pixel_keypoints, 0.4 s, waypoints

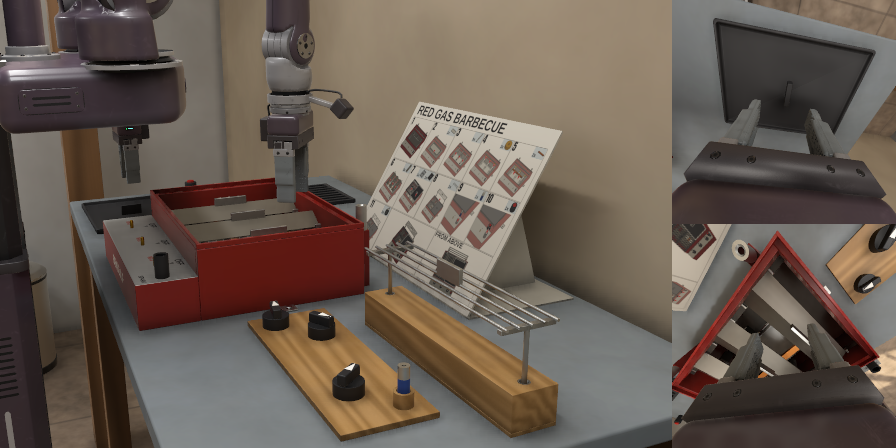R -68 -55 1226, 2 96 27, -22 27 -94, 64. L -452 -108 1699, 2 97 26, -40 -23 89, 64. Base. Camera 439, -2 -96 -27

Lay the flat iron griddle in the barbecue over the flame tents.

R506337407524453405489469413 L288358503290433502296443503 B500500500
